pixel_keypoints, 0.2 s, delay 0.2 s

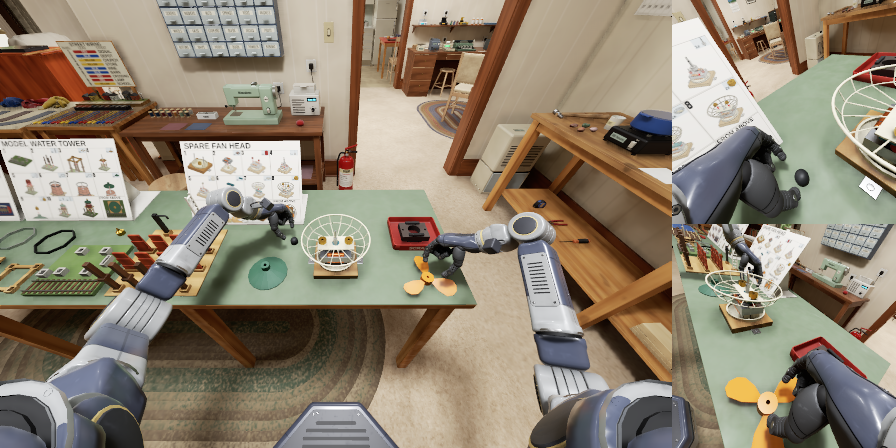R 288 120 648, -27 81 52, -59 -57 58, 31, tips 15 15 124, 15 79 125, 7 43 74, -10 40 66, -21 39 60. L -165 22 763, 32 75 57, -35 66 -67, 26, tips 15 -18 124, 15 -76 125, 6 -43 74, -10 -41 66, -22 -39 60. Base. Head 0 45. Camera 609, -1 -71 -71

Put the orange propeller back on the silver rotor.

R614526525601583519583562524t500499501i500500500m500500500r500500499l500500500 L439477520451527514459510522t500500500i500500500m500500500r500500500l500501499 B500500500 E499500
